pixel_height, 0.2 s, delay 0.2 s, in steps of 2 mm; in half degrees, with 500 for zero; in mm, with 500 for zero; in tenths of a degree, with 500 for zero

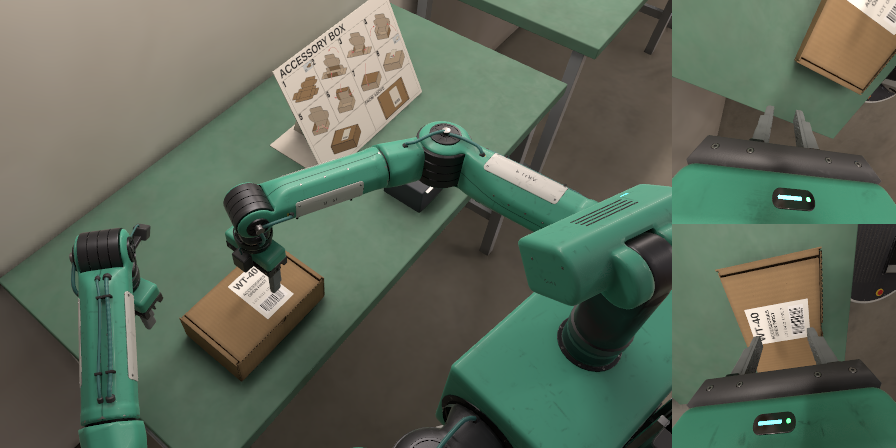R -152 1022 640, -1 100 1, 77 1 -64, 66. L -356 985 528, 0 100 1, 90 0 -43, 30. Base. Camera 2017, 0 80 60, 100 0 0

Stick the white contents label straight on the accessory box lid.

R278246535500500499500 L139316516 B500500500
